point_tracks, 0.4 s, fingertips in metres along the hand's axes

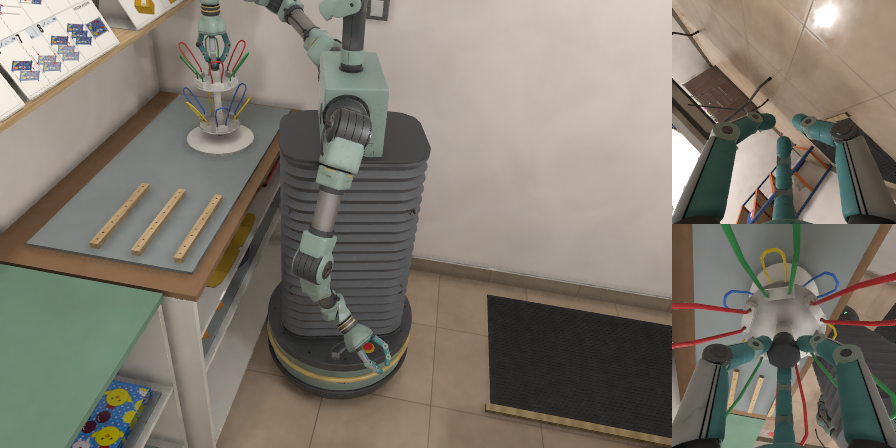R -404 -548 1872, -5 80 60, 92 27 -28, 33, tips 0 -25 147, 21 13 147, -21 13 146. L 138 440 1737, 63 78 -4, -45 40 80, 24, tips 0 20 146, 17 -10 147, -17 -10 146. Base. Camera 1781, 5 -80 -60
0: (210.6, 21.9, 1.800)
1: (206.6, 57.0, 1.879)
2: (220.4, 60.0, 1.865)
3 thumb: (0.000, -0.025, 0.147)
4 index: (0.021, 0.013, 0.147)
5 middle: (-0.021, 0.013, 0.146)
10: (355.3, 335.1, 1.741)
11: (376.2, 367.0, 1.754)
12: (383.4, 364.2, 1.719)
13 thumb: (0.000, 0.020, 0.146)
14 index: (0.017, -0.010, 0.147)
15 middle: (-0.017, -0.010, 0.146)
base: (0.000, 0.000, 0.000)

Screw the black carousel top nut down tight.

0: (210.6, 22.1, 1.801)
1: (213.7, 56.5, 1.888)
2: (213.4, 60.8, 1.857)
3 thumb: (0.000, -0.013, 0.142)
4 index: (0.007, 0.004, 0.140)
5 middle: (-0.008, 0.004, 0.140)
10: (355.3, 335.0, 1.741)
11: (376.2, 366.9, 1.754)
12: (383.4, 364.1, 1.719)
